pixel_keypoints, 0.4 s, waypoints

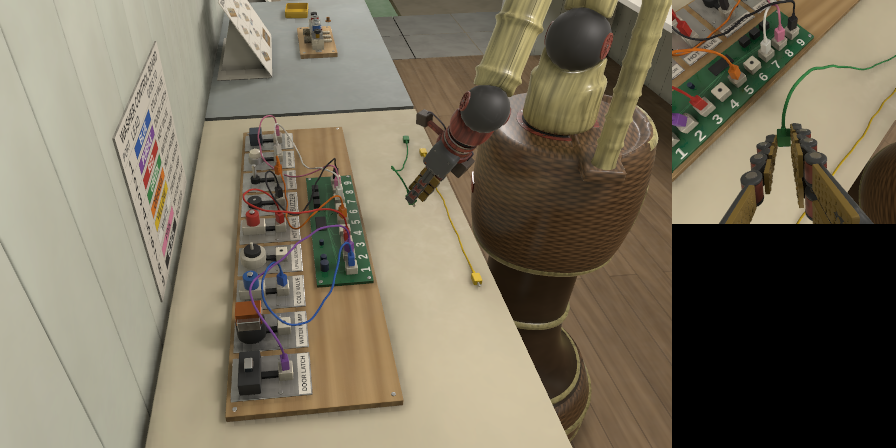R 171 -67 1184, -30 47 83, 65 -54 54, 16. Base. Camera 807, -1 -79 -62

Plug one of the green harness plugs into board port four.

R598416519553456503556449498 B500500500
